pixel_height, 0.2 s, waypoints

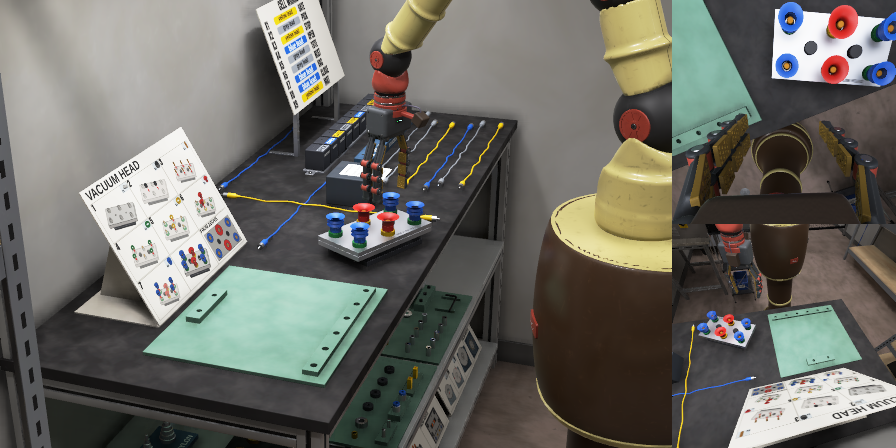R 102 803 2040, -1 100 0, 64 0 77, 89. Camera 1006, 0 40 92, 100 1 0

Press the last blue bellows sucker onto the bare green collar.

R390187205499501499511
